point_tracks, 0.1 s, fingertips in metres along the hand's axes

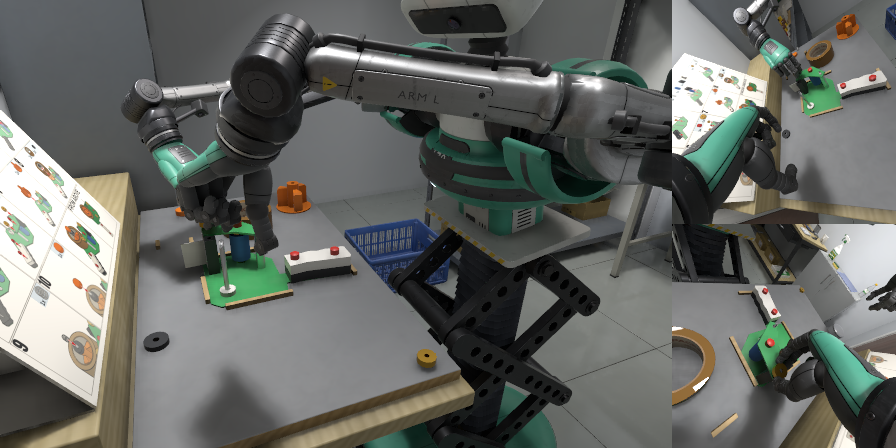R -234 -11 781, 1 90 44, 80 26 -54, 18, tips 15 31 124, 24 64 125, 6 63 126, -10 41 64, -21 40 58. L -103 18 491, 0 90 44, 67 33 -67, 37, tips 15 -11 113, 15 -83 114, 7 -44 74, -10 -40 66, -21 -39 60. Base. Camera 440, -1 -90 -43
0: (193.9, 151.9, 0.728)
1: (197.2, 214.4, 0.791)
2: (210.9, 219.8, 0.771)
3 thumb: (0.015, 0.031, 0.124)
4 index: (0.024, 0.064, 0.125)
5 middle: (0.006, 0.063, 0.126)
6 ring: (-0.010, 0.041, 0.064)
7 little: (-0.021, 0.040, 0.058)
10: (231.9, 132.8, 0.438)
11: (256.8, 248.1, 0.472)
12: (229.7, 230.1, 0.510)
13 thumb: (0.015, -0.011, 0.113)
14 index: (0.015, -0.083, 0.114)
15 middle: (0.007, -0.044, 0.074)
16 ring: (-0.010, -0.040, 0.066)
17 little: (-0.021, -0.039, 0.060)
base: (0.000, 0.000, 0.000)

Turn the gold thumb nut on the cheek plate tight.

0: (193.8, 151.6, 0.731)
1: (202.9, 214.3, 0.793)
2: (205.4, 219.0, 0.775)
3 thumb: (0.017, 0.048, 0.118)
4 index: (0.022, 0.054, 0.122)
5 middle: (0.006, 0.053, 0.121)
6 ring: (-0.010, 0.041, 0.061)
7 little: (-0.021, 0.040, 0.056)
10: (231.9, 132.1, 0.439)
11: (256.8, 247.3, 0.472)
12: (229.7, 229.4, 0.510)
13 thumb: (0.014, -0.011, 0.113)
15 middle: (0.007, -0.044, 0.075)
16 ring: (-0.010, -0.040, 0.065)
17 little: (-0.021, -0.039, 0.059)
